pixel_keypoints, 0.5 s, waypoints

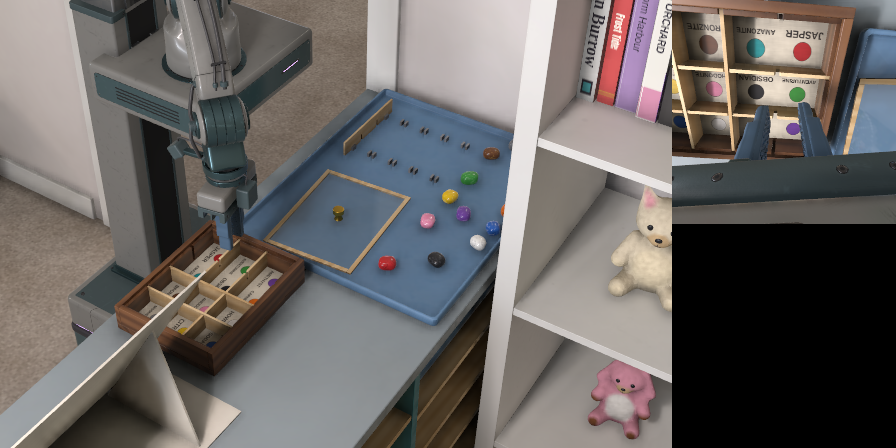R -168 18 1801, 1 76 64, 40 -59 70, 26. Base. Camera 1291, 0 -76 -65

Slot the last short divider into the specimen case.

R452333568457431565453407565 B500500500
